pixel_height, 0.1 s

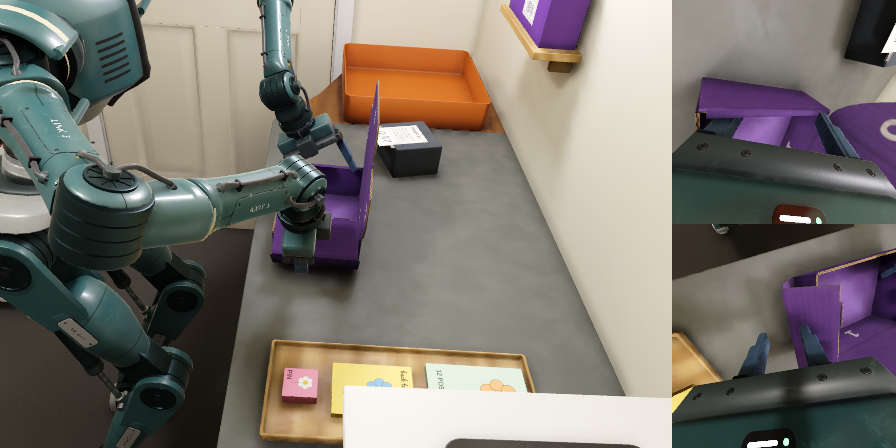R -12 652 758, 4 92 38, 4 -39 92, 43. L 30 680 1043, 50 87 1, 87 -50 3, 94. Base. Camera 738, 4 61 79, 100 -7 0

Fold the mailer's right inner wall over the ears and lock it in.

R305240088501500500507 L326181037499500510498
